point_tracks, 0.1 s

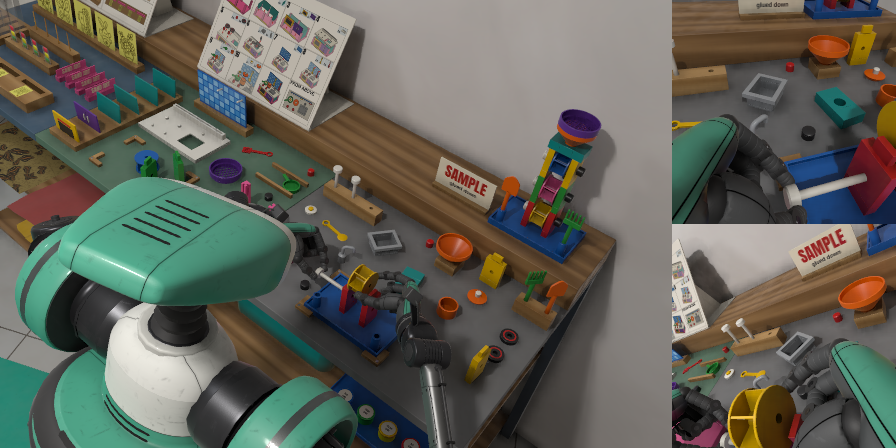R 69 121 1316, -76 -18 63, 63 -47 62, 35, tips 15 13 124, 15 82 125, 6 44 67, -10 42 60, -22 41 55. L -37 95 1407, 41 88 26, -64 48 -61, 9, tips 16 -29 124, 16 -61 126, 6 -45 62, -10 -43 56, -22 -42 51. Base. Camera 1079, 10 -73 -67
0: (421.9, 300.8, 1.241)
1: (361.8, 292.8, 1.299)
2: (378.5, 277.8, 1.333)
3: (0.015, 0.013, 0.124)
4: (0.015, 0.082, 0.125)
5: (0.006, 0.044, 0.067)
6: (-0.010, 0.042, 0.060)
7: (-0.022, 0.041, 0.055)
10: (292.9, 217.9, 1.376)
11: (312.8, 271.9, 1.399)
12: (321.8, 264.8, 1.416)
13: (0.016, -0.029, 0.124)
14: (0.016, -0.061, 0.126)
15: (0.006, -0.045, 0.062)
16: (-0.010, -0.043, 0.056)
17: (-0.022, -0.042, 0.051)
base: (0.000, 0.000, 0.000)

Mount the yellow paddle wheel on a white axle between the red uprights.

0: (421.6, 303.2, 1.243)
1: (364.0, 293.1, 1.306)
2: (376.2, 282.1, 1.331)
3: (0.015, 0.017, 0.124)
4: (0.016, 0.078, 0.125)
6: (-0.010, 0.042, 0.059)
7: (-0.021, 0.040, 0.055)
10: (292.9, 217.7, 1.376)
11: (314.2, 270.7, 1.401)
12: (320.4, 265.7, 1.413)
13: (0.017, -0.040, 0.121)
14: (0.017, -0.051, 0.123)
15: (0.006, -0.045, 0.063)
16: (-0.011, -0.043, 0.056)
